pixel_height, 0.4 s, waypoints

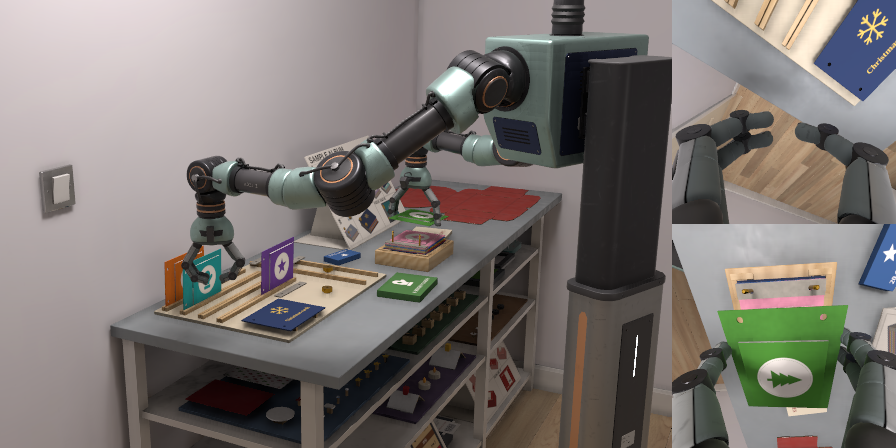R 217 620 2331, 0 100 0, -88 0 47, 114, tips 0 -68 146, 12 63 147, -12 64 147. L -260 605 1747, 0 100 0, 100 0 4, 21, tips 0 20 130, 12 -18 130, -12 -18 131. Base. Camera 741, 0 26 96, 100 0 0

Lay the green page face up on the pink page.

R410223110502499491486t500511502i500490502m500492502 L213282135500500500499t500500500i500500500m500500500 B500500500
